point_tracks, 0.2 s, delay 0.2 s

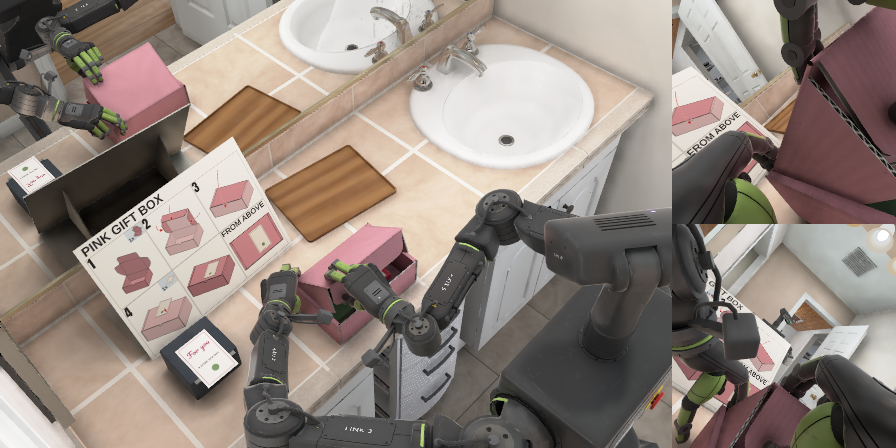R 8 128 1462, -44 1 90, -51 -82 -25, 41, tips 15 20 124, 24 76 125, 7 76 125, -10 40 66, -21 39 60. L -87 155 1562, 16 28 95, 10 95 -29, 61, tips 15 -9 124, 23 -87 125, 6 -84 125, -10 -41 66, -21 -39 60. Base. Camera 1356, -6 -63 -77
0: (367.2, 289.9, 1.354)
1: (346.3, 297.4, 1.469)
2: (331.1, 273.3, 1.454)
3: (0.015, 0.020, 0.124)
4: (0.024, 0.076, 0.125)
5: (0.007, 0.076, 0.125)
6: (-0.010, 0.040, 0.066)
7: (-0.021, 0.039, 0.060)
10: (282.5, 283.5, 1.448)
11: (296.9, 312.7, 1.550)
12: (293.7, 276.1, 1.574)
13: (0.015, -0.009, 0.124)
14: (0.023, -0.087, 0.125)
15: (0.006, -0.084, 0.125)
16: (-0.010, -0.041, 0.066)
17: (-0.021, -0.039, 0.060)
base: (0.000, 0.000, 0.000)

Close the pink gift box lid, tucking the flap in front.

0: (367.7, 291.6, 1.358)
1: (346.5, 298.6, 1.473)
2: (331.2, 274.2, 1.457)
3: (0.016, 0.018, 0.125)
4: (0.024, 0.075, 0.125)
5: (0.006, 0.076, 0.125)
6: (-0.010, 0.041, 0.066)
10: (283.9, 284.1, 1.449)
11: (298.3, 312.7, 1.551)
12: (295.5, 277.8, 1.574)
13: (0.015, -0.009, 0.125)
14: (0.026, -0.080, 0.125)
15: (0.007, -0.084, 0.126)
16: (-0.010, -0.040, 0.066)
17: (-0.022, -0.039, 0.059)
